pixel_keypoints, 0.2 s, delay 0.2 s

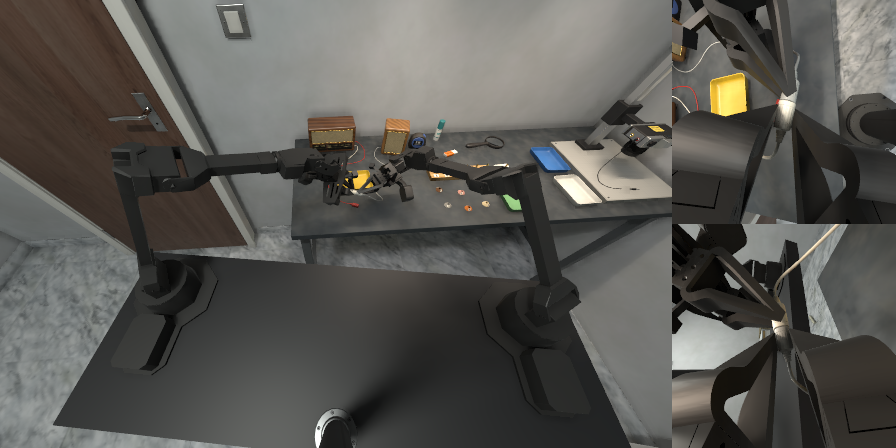R 80 -102 759, -81 57 -14, -8 12 99, 13. L 46 -104 753, 48 26 84, -19 96 -19, 14. Camera 696, 0 -58 -82

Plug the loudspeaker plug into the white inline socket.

R555422506527448491524455522 L494424504512453506512443503
